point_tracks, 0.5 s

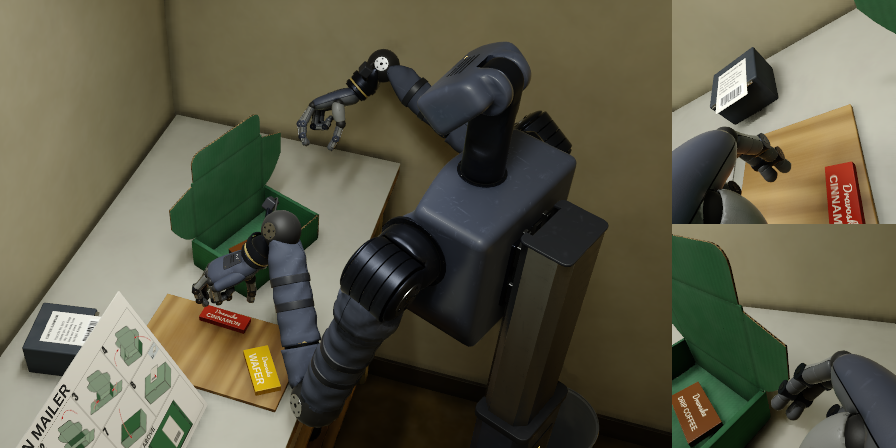R -38 -183 2126, -21 98 6, -96 -22 18, 42, tips 15 18 124, 24 75 126, 6 76 126, -10 41 66, -21 40 59. L -211 144 1863, -4 73 69, 100 -1 7, 72, tips 15 -3 124, 24 -90 125, 7 -91 125, -10 -40 66, -21 -39 60. Base. Camera 1486, 4 -73 -68
0: (328.9, 88.2, 2.118)
1: (331.2, 143.9, 2.120)
2: (304.5, 138.3, 2.131)
3: (0.015, 0.018, 0.124)
4: (0.024, 0.075, 0.126)
5: (0.006, 0.076, 0.126)
6: (-0.010, 0.041, 0.066)
7: (-0.021, 0.040, 0.059)
10: (224.4, 253.3, 1.781)
11: (250.6, 296.1, 1.866)
12: (203.4, 297.0, 1.860)
13: (0.015, -0.003, 0.124)
14: (0.024, -0.090, 0.125)
15: (0.007, -0.091, 0.125)
16: (-0.010, -0.040, 0.066)
17: (-0.021, -0.039, 0.060)
base: (0.000, 0.000, 0.000)

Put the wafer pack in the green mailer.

0: (329.2, 88.3, 2.118)
1: (331.4, 144.0, 2.120)
2: (304.6, 138.4, 2.131)
4: (0.024, 0.076, 0.126)
6: (-0.010, 0.041, 0.065)
10: (256.7, 294.5, 1.736)
11: (281.2, 332.7, 1.828)
12: (234.0, 342.0, 1.807)
16: (-0.010, -0.040, 0.065)
base: (0.000, 0.000, 0.001)
